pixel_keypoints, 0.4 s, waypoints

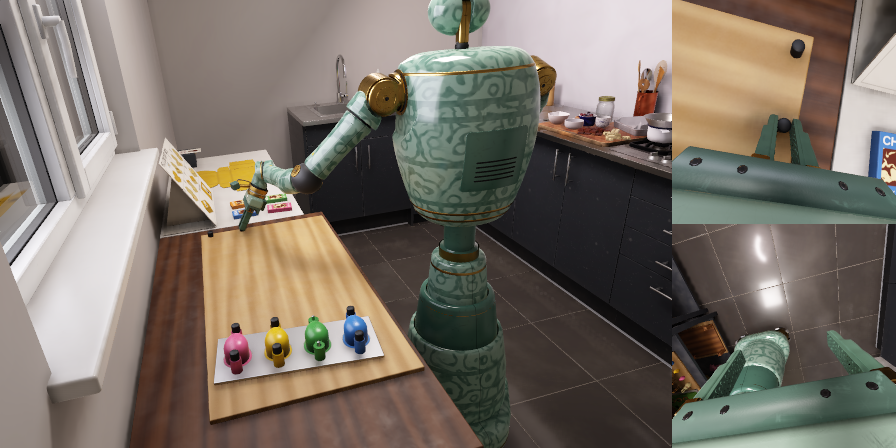R 540 -245 1926, 6 91 40, 96 -16 22, 110. L -329 4 1677, -42 88 24, -27 -37 89, 18. Base. Camera 695, -6 -91 -40

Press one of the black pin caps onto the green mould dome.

L418433473405478469406482475 B500500500
